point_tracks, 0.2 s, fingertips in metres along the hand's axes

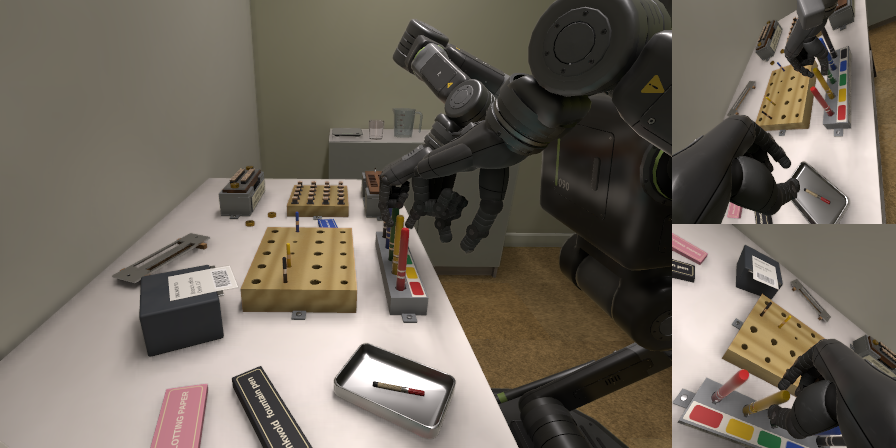R 115 -6 686, -1 92 38, -99 -5 9, 8, tips 15 30 125, 15 64 125, 7 43 74, -10 40 66, -21 39 59. L 138 14 434, -1 92 39, 57 32 -75, 5, tips 16 -32 124, 16 -62 125, 7 -43 75, -10 -40 66, -22 -39 60. Base. Camera 402, 1 -92 -39
0: (404.3, 153.7, 0.640)
1: (407.0, 220.2, 0.685)
2: (391.0, 219.4, 0.687)
3 thumb: (0.015, 0.030, 0.125)
4 index: (0.015, 0.064, 0.125)
5 middle: (0.007, 0.043, 0.074)
6 ring: (-0.010, 0.040, 0.066)
7 little: (-0.021, 0.039, 0.059)
10: (471.2, 128.0, 0.388)
11: (465.1, 238.9, 0.425)
12: (447.0, 231.3, 0.444)
13 thumb: (0.016, -0.032, 0.124)
14 index: (0.016, -0.062, 0.125)
15 middle: (0.007, -0.043, 0.075)
16 ring: (-0.010, -0.040, 0.066)
17 little: (-0.022, -0.039, 0.060)
base: (0.000, 0.000, 0.000)

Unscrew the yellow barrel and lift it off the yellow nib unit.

0: (404.0, 154.3, 0.640)
1: (406.0, 222.0, 0.680)
2: (391.8, 218.3, 0.695)
6 ring: (-0.010, 0.040, 0.065)
7 little: (-0.021, 0.040, 0.059)
10: (471.0, 128.0, 0.388)
11: (464.9, 238.9, 0.425)
12: (446.8, 231.1, 0.444)
15 middle: (0.007, -0.043, 0.074)
16 ring: (-0.010, -0.041, 0.066)
17 little: (-0.021, -0.040, 0.059)
